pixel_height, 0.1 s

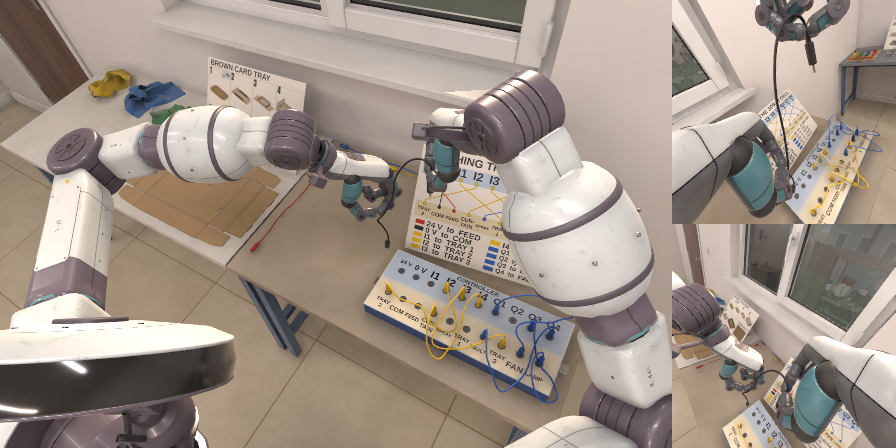R 83 571 534, -25 97 1, 5 1 100, 0, tips 24 45 134, 28 66 136, 9 55 79. L -17 736 597, 11 97 -21, -89 0 -45, 0, tips 24 -48 133, 28 -67 135, 9 -55 86. Base. Camera 1084, -11 78 62, 99 14 0

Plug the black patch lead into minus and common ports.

R431175513500500500501t500506497i501494496m500500500 L376213348500500500519t500518501i498482500m500499503 B500500500
